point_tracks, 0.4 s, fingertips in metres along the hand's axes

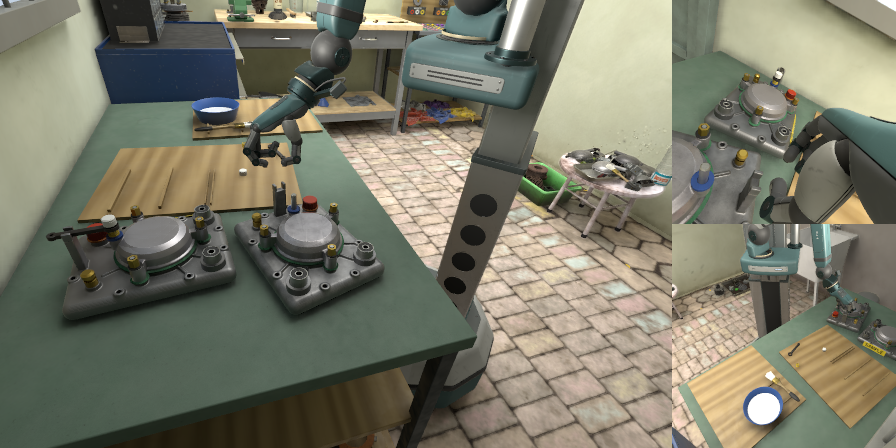R -117 -106 686, -2 94 35, -97 8 -24, 12, tips 17 28 106, 17 66 107, 6 43 74. Base. Camera 1251, 6 -81 -59
0: (270.9, 101.9, 0.644)
1: (282.2, 167.6, 0.690)
2: (265.3, 168.2, 0.682)
3 thumb: (0.017, 0.028, 0.106)
4 index: (0.017, 0.066, 0.107)
5 middle: (0.006, 0.043, 0.074)
base: (0.000, 0.000, 0.000)

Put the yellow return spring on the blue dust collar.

0: (250.0, 86.8, 0.710)
1: (258.9, 148.2, 0.753)
2: (243.4, 147.4, 0.751)
3 thumb: (0.017, 0.027, 0.107)
4 index: (0.017, 0.066, 0.108)
5 middle: (0.005, 0.043, 0.074)
base: (0.000, 0.000, -0.001)
